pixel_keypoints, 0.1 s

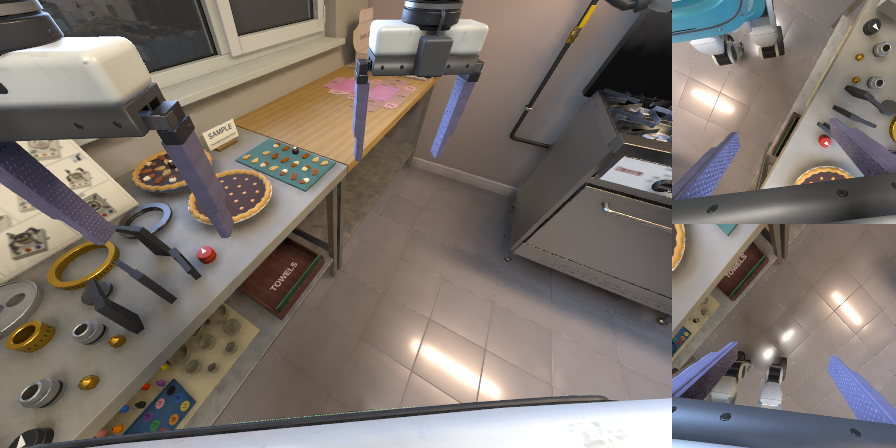R 108 -128 387, 0 65 76, 100 -5 5, 128. L -199 4 256, 0 66 76, -100 5 -5, 128. Base. Camera 492, 0 -65 -76

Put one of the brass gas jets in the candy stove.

R579267500518391500601386500 L231348498260509500392498499 B500500444
